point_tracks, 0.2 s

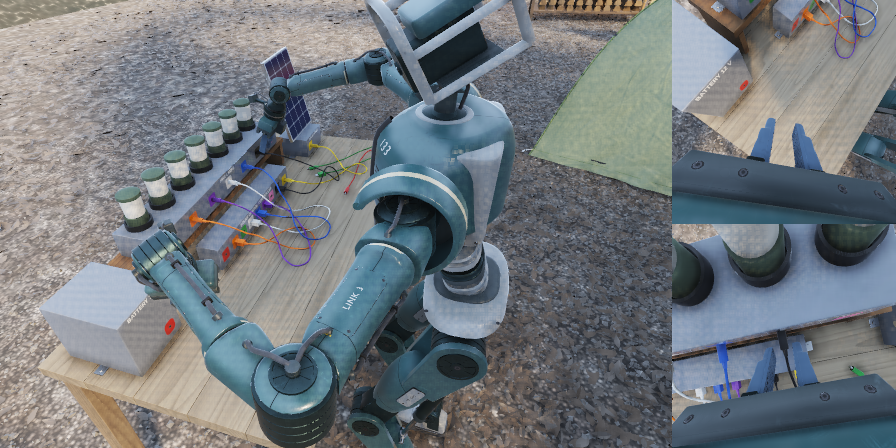R -232 -254 1426, -32 67 67, 31 -59 74, 25. L -258 134 818, -2 42 91, 99 -10 7, 25. Base. Camera 813, -5 -79 -61
0: (272.3, 114.6, 1.346)
1: (261.3, 148.5, 1.410)
2: (267.2, 142.3, 1.443)
10: (178.0, 274.3, 0.709)
11: (209.6, 293.0, 0.820)
12: (185.2, 295.7, 0.817)
base: (0.000, 0.000, 0.000)

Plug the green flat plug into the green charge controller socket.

0: (283.3, 108.8, 1.335)
1: (271.1, 144.2, 1.393)
2: (277.1, 136.7, 1.434)
10: (177.9, 274.3, 0.709)
11: (209.5, 293.0, 0.820)
12: (185.1, 295.7, 0.816)
